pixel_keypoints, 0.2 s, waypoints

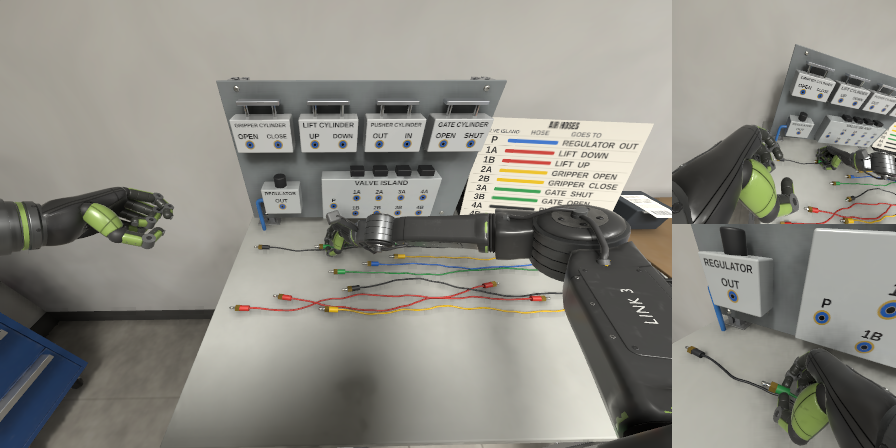R -28 73 681, -52 68 53, -9 -65 75, 0, tips 18 37 105, 19 58 107, 6 45 63, -10 42 56, -22 42 51. L -274 4 394, 78 37 51, 19 64 -75, 15, tips 17 -25 107, 17 -68 108, 6 -44 74, -10 -40 66, -21 -39 60. Base. Camera 1343, 0 -76 -65

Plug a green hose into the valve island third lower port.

R512495502490541501489534501t503520487i504479486m500500500r500501500l500500500 L239456500332514496339491505t500500500i499500500m500500500l500500500 B500500500
